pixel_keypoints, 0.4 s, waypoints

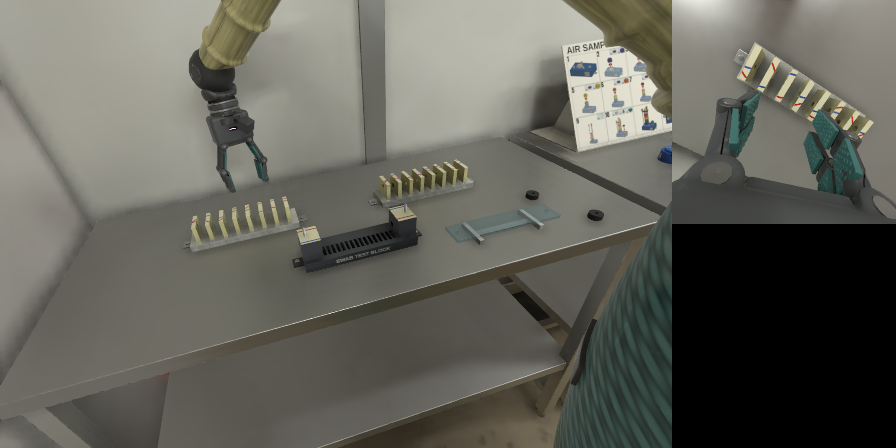R -208 -106 777, 17 87 46, -86 36 -36, 66. Base. Camera 457, -10 -82 -57

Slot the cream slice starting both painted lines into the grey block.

R389362486427421504407448459 B501500500
